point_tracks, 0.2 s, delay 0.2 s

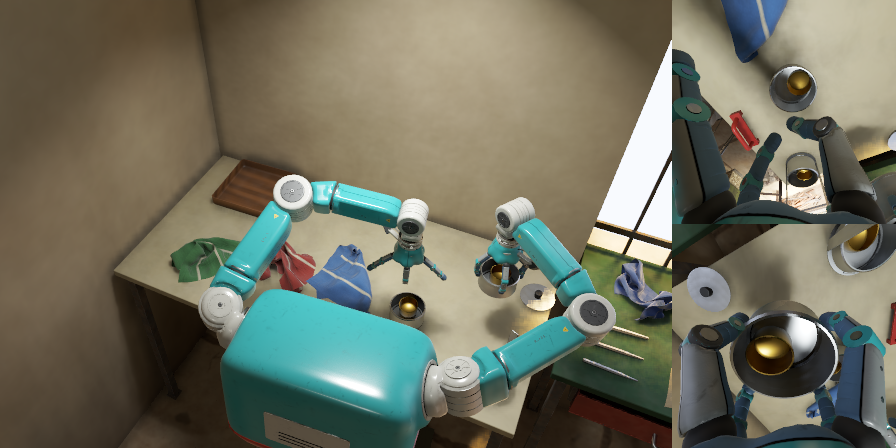R 425 129 1632, 1 71 71, -100 -5 6, 92, tips 0 -53 123, 54 0 123, 0 52 123, -52 0 123. L 184 135 1646, 0 70 71, 18 -70 69, 13, tips 0 13 123, 96 0 109, 0 -13 123, -96 0 109. Base. Camera 1460, 0 -71 -71
0: (506.8, 241.0, 1.547)
1: (520.3, 274.0, 1.628)
2: (476.6, 271.7, 1.635)
3: (0.000, -0.053, 0.123)
4: (0.054, 0.000, 0.123)
5: (0.000, 0.052, 0.123)
6: (-0.052, 0.000, 0.123)
10: (408.8, 243.3, 1.561)
11: (405.8, 269.8, 1.657)
12: (404.6, 279.2, 1.635)
13: (0.000, 0.013, 0.123)
14: (0.096, 0.000, 0.109)
15: (0.000, -0.013, 0.123)
16: (-0.096, 0.000, 0.109)
base: (0.000, 0.000, 0.000)

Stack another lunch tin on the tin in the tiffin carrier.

0: (511.9, 253.4, 1.483)
1: (522.6, 287.1, 1.564)
2: (483.0, 285.0, 1.570)
3: (0.000, -0.029, 0.120)
4: (0.017, 0.002, 0.117)
5: (-0.001, 0.014, 0.115)
6: (-0.014, 0.002, 0.115)
10: (408.9, 243.3, 1.561)
11: (405.8, 269.8, 1.658)
12: (404.6, 279.2, 1.635)
13: (0.000, 0.012, 0.123)
16: (-0.096, 0.000, 0.108)
